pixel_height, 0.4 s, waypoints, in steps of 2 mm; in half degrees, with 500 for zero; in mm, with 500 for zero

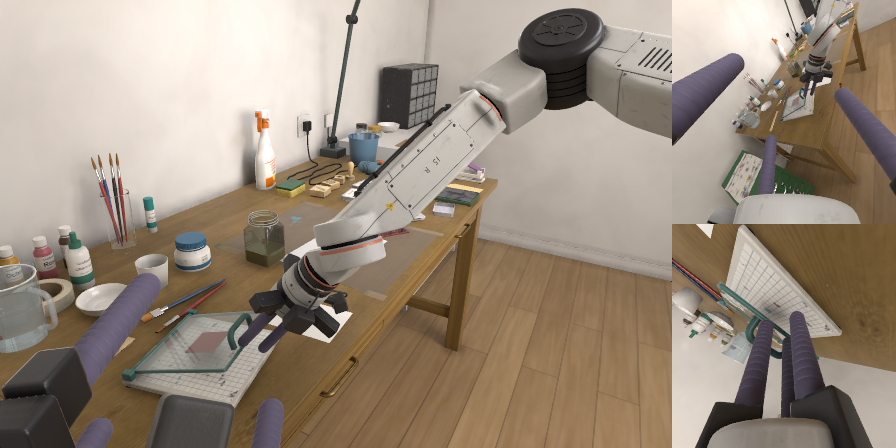R -122 454 596, -59 79 17, 76 62 -22, 25. L -100 208 226, -2 7 100, 93 38 -1, 116. Camera 1280, 1 39 92, 100 -2 0

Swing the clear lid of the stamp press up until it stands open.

R218295447502500508501 L170383536500500500500
